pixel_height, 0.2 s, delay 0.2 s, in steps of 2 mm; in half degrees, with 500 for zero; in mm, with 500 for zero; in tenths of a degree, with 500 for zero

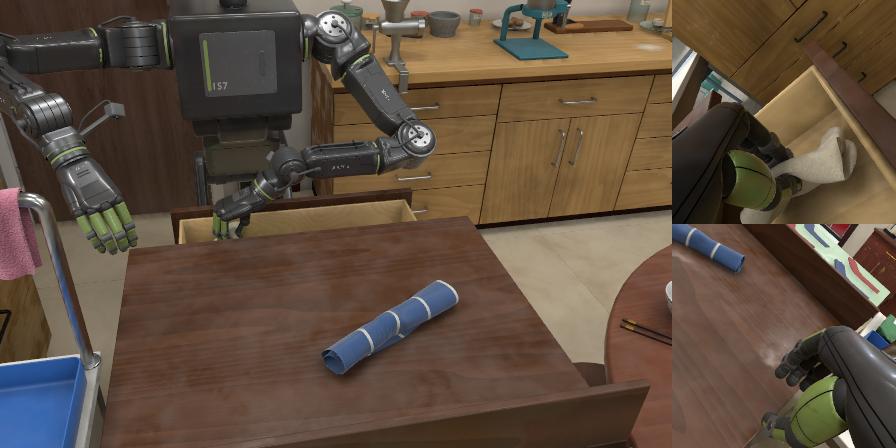R -349 570 840, 18 98 4, 60 -8 -80, 36, tips 15 21 124, 21 72 125, 4 72 126, -13 73 122, -27 75 109. L -228 763 1110, -17 98 -10, 96 19 19, 1, tips 15 -34 125, 21 -51 126, 4 -49 126, -13 -47 122, -28 -49 109. Base. Camera 1496, 1 54 84, 100 -1 0

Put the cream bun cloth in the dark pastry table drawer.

R121234463500500500501t500500500i500500500m500500500l500500500 L234244358498500511499t502485495i499508497m501506498r500500500l500500500 B500500500
